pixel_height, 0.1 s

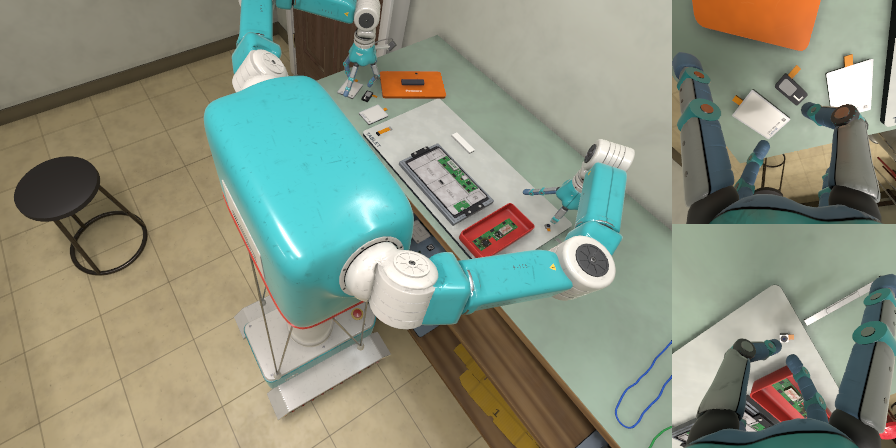R 581 827 537, 2 100 -1, -70 0 -71, 12, tips 0 -13 123, 96 0 108, 0 13 123, -95 0 109. L 99 823 1032, -1 100 0, 85 1 -52, 54, tips 0 34 123, 95 0 110, 0 -33 123, -88 0 115. Base. Camera 889, 2 85 52, 100 -3 0

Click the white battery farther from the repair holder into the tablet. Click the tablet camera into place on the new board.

R557215062500500500501t500500500i500500500m500500500r498500498 L352075058500495500501t500500500i502500498m500499500r496500496 B500500500
